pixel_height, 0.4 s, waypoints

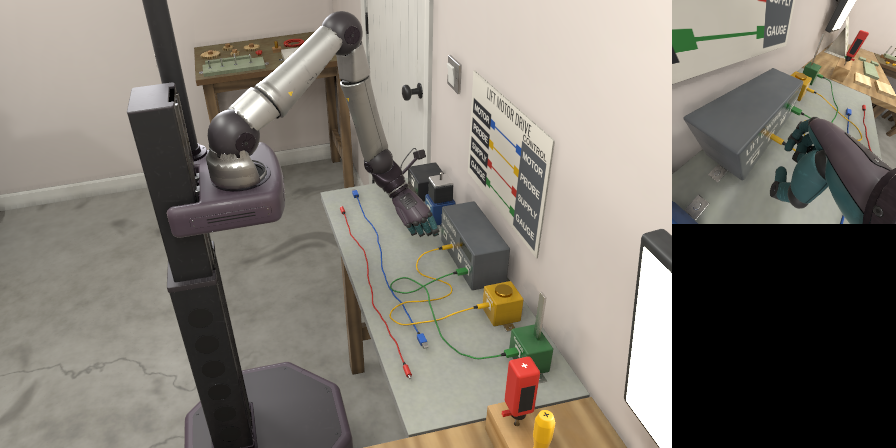R 188 972 1371, 37 92 14, 37 0 -93, 14, tips 17 26 107, 17 67 108, 6 43 74, -10 40 65, -22 40 57. Base. Camera 1044, -4 56 83, 100 7 0

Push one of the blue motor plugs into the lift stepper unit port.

R406210082501458499500t500500500i500500500m500500500r500500501l500500501 B500500500
